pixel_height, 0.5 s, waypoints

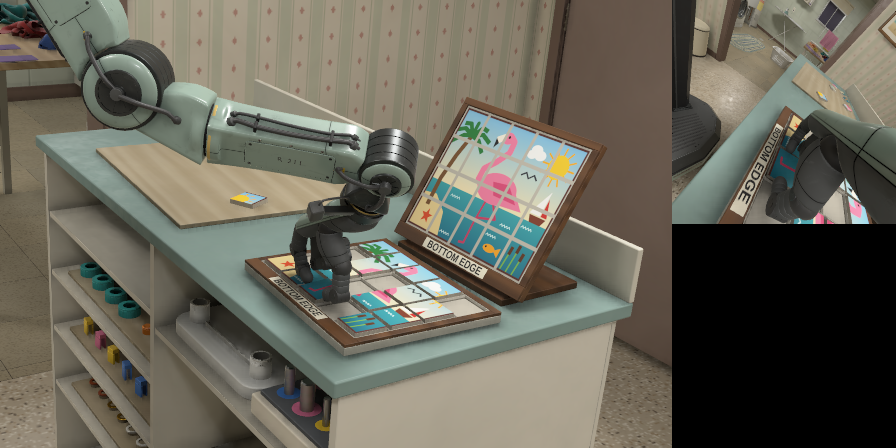R 14 589 1299, 0 100 0, -49 0 87, 27, tips 21 24 130, 22 87 130, 8 54 76, -14 52 67. Base. Camera 611, 2 35 94, 100 -7 0

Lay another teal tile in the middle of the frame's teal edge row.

R318293019499500500503t500497500i500502501m500500500r500500500 B500500500
